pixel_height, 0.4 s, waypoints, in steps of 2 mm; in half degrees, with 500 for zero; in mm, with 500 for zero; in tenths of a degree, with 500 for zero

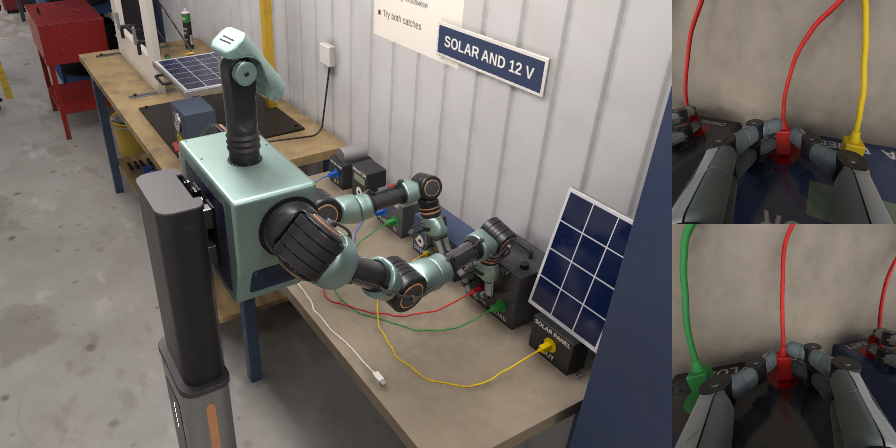R 368 1046 1360, -8 95 31, -49 -30 82, 10, tips 0 -15 144, 12 10 146, -12 14 146. L 295 1046 1492, 21 95 -23, -42 30 86, 9, tips 0 14 144, 12 -10 145, -12 -14 146. Base. Camera 1964, 0 52 85, 100 1 0

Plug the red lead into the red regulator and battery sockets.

R473287464500500500520t500491501i500512501m500509500 L439259464500500500521t500509501i500487502m500491500 B500500500
